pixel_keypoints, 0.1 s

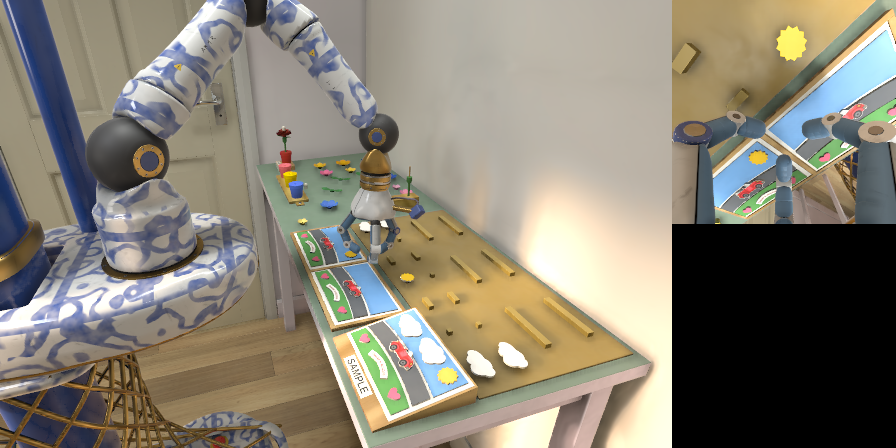R 70 66 850, -4 93 37, -83 17 -53, 42, tips 0 -29 133, 25 15 133, -25 14 133. Base. Camera 470, -3 -90 -44

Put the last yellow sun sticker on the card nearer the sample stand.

R551470474559547479531555485t500500500i500500500m500500500 B500500500
